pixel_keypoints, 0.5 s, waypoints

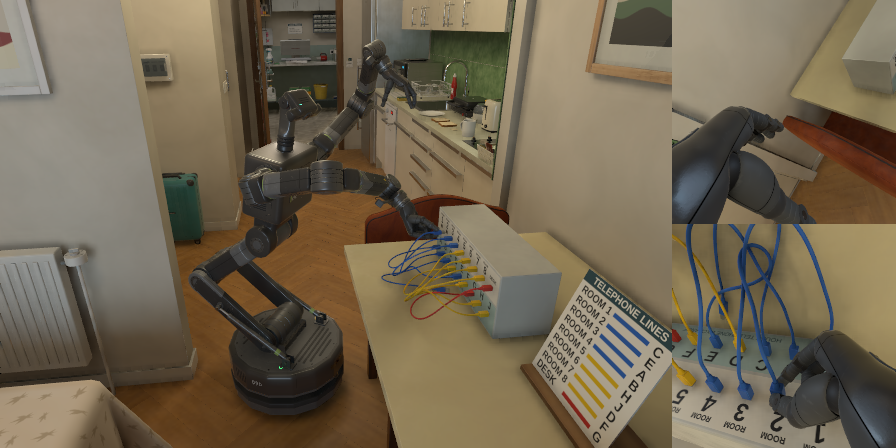R 326 25 1493, 82 27 -51, -2 90 44, 0, tips 15 37 124, 16 57 125, 6 45 63, -10 43 56, -22 42 51. L 240 -467 1774, 2 92 40, -92 -15 37, 96, tips 15 12 123, 21 -106 124, 4 -106 125, -13 -107 122, -28 -104 102. Base. Camera 1557, -2 -92 -40

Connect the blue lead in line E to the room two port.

R568495501601504500600516502t505528488i505473487m500500500r500500500l501499501 L561273500546320500574322500
